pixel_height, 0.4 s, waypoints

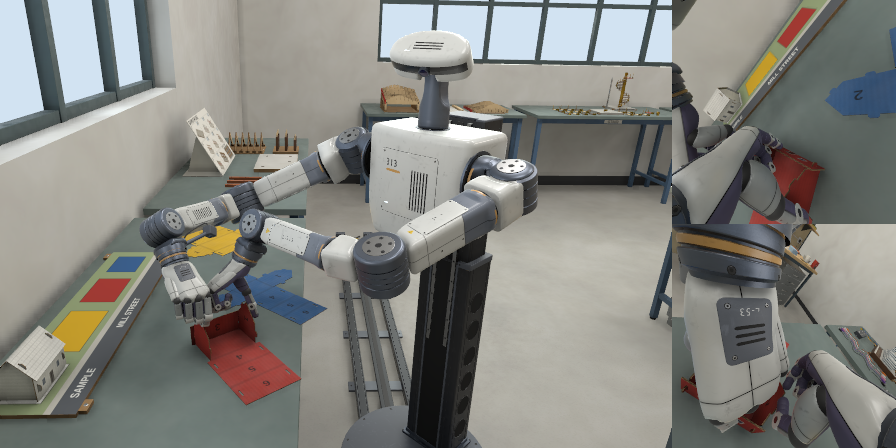R -283 598 948, 3 100 -4, 64 -5 -77, 3, tips 17 34 105, 18 61 109, 6 43 74, -10 40 66, -21 39 60. L -227 619 1017, 18 97 -19, 98 -17 9, 62, tips 15 5 124, 16 -100 125, 6 -43 75, -10 -40 66, -22 -39 59. Base. Camera 673, 1 36 93, 100 -2 0

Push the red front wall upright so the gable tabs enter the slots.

R197325072500500500497t501504499i501496499r500500500l500500500 L230316053500500500498t500500500i499504501m500500500r500500500l500500500 B500500500
